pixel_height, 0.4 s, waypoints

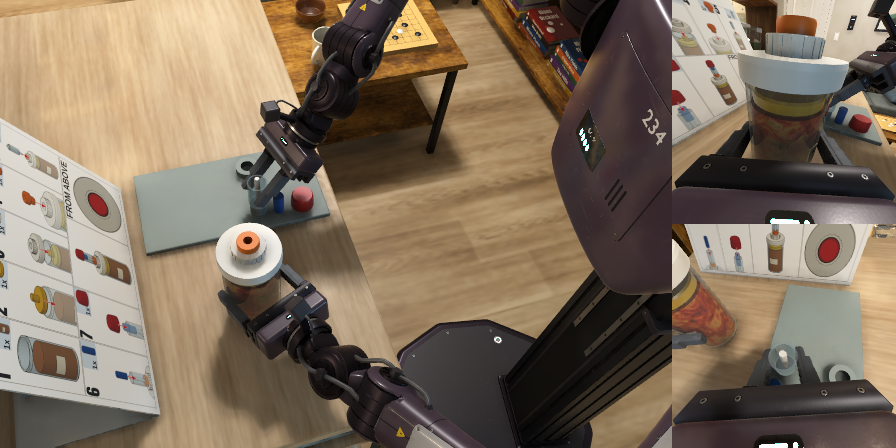R -83 820 616, -57 73 -39, -56 0 83, 32. L -78 825 447, -63 21 75, 76 0 65, 85. Base. Camera 884, 5 83 56, 100 -6 0

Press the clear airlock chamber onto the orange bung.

R254173115500500500468 L251280059500500500491 B500500500
